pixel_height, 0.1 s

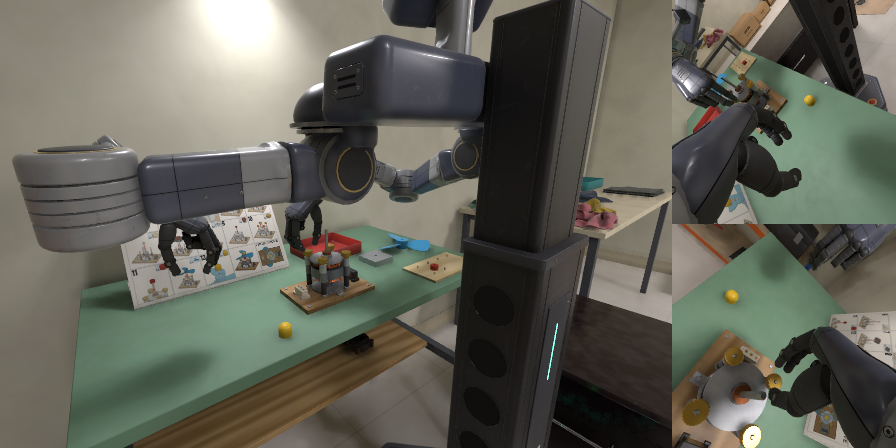R -78 254 768, 6 99 11, -80 11 -59, 27, tips 15 26 124, 24 68 126, 7 68 126, -10 40 66, -21 40 59. L -286 235 576, 0 100 0, -96 0 -28, 40, tips 15 -19 124, 24 -74 125, 7 -74 125, -10 -40 66, -22 -39 59. Base. Camera 388, 0 26 97, 100 2 0

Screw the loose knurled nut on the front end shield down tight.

R307244129t500500500i501499500m500501500r500500500l500500500 L191266152t500500500i500500500m500500500r500500500l500500500
